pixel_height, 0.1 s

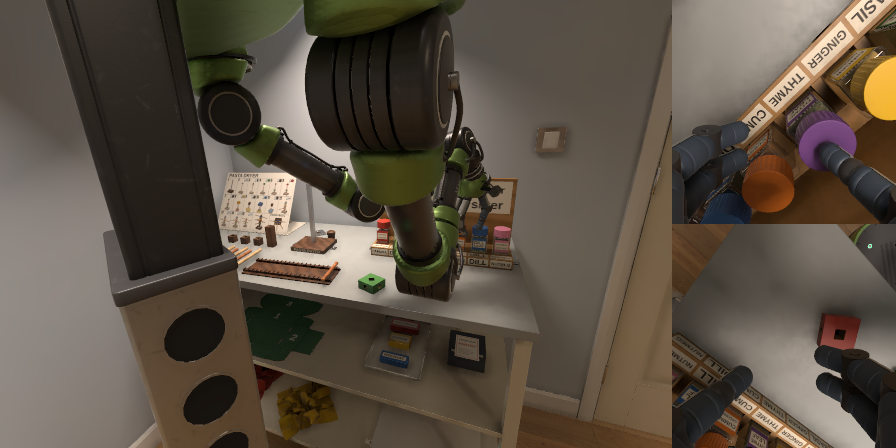R 350 295 799, 0 100 0, -91 0 -41, 47, tips 0 -33 146, 12 31 147, -12 32 147. L 348 344 992, 1 100 2, -29 -1 96, 53, tips 0 35 144, 12 -35 146, -12 -35 147. Base. Camera 478, -2 31 95, 100 6 0

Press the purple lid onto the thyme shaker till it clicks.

R470226183500500500501t500500500i500500500m500500500 L443229107498500500501t500501501i500500500m500500500 B500500500
